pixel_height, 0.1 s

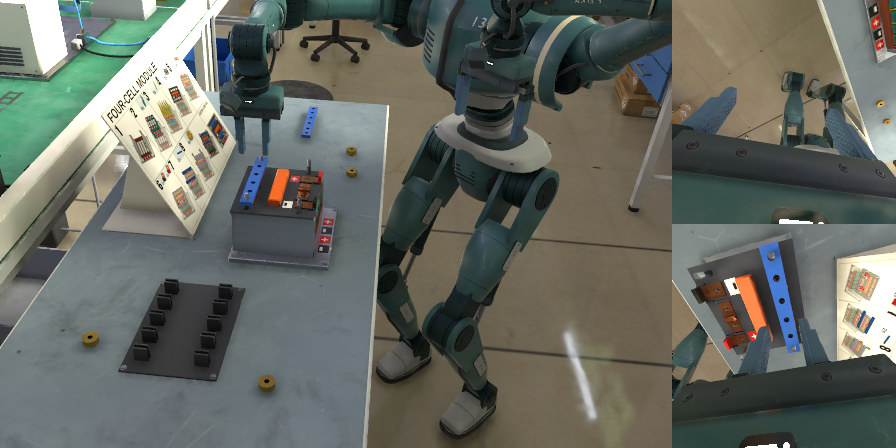R -133 620 1153, 1 100 2, -100 0 9, 35. L 278 494 1045, 0 100 0, -65 0 76, 110. Base. Camera 824, 2 57 82, 100 -4 0

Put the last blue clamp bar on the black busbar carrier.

R253146204 B501505494
